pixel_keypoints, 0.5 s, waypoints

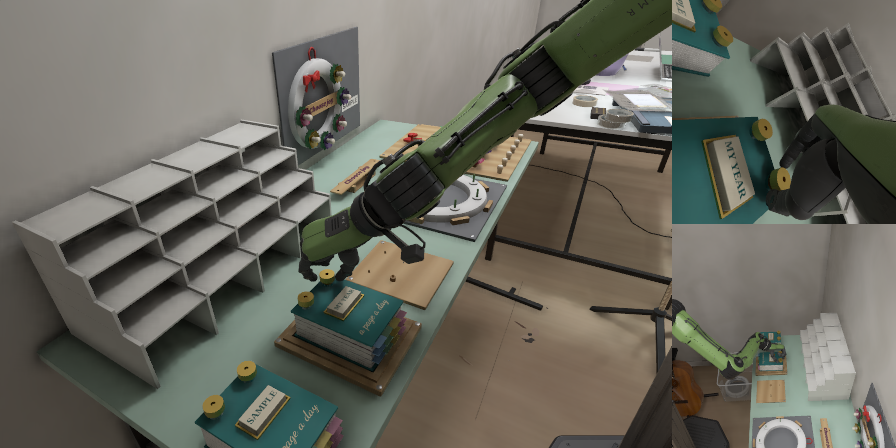R -15 83 694, -4 60 80, -100 2 -6, 16, tips 16 26 124, 15 69 125, 6 44 73, -10 40 66. Base. Camera 518, -5 -85 -53

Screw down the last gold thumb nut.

R492509503503573503478574503t500500500i500499500m500500501r500500499 B500500500
